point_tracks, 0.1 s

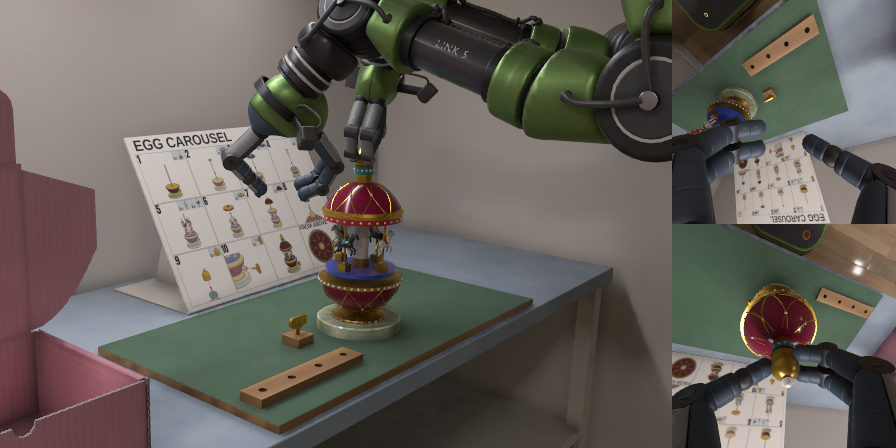R 39 -86 1134, -18 97 17, -26 12 -96, 18, tips 0 -19 129, 12 17 130, -12 17 130. L -66 -35 966, -11 84 53, -97 3 -26, 35, tips 0 27 129, 12 -26 131, -12 -25 130. Base. Camera 422, 3 -97 -22
0: (378.1, 78.2, 1.113)
1: (365.4, 161.8, 1.152)
2: (359.2, 163.2, 1.116)
3: (0.000, -0.019, 0.129)
4: (0.012, 0.017, 0.130)
5: (-0.012, 0.017, 0.130)
10: (288.1, 103.1, 0.902)
11: (257.8, 194.6, 0.959)
12: (302.3, 193.5, 0.973)
13: (0.000, 0.027, 0.129)
14: (0.012, -0.026, 0.131)
15: (-0.012, -0.025, 0.130)
base: (0.000, 0.000, 0.000)

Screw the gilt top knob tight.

0: (378.0, 77.2, 1.111)
1: (365.0, 161.1, 1.145)
2: (359.2, 161.9, 1.124)
3: (0.000, -0.012, 0.125)
4: (0.012, 0.013, 0.128)
5: (-0.012, 0.013, 0.128)
10: (288.2, 103.0, 0.902)
11: (257.8, 194.6, 0.959)
12: (302.3, 193.5, 0.973)
14: (0.012, -0.025, 0.131)
15: (-0.012, -0.025, 0.131)
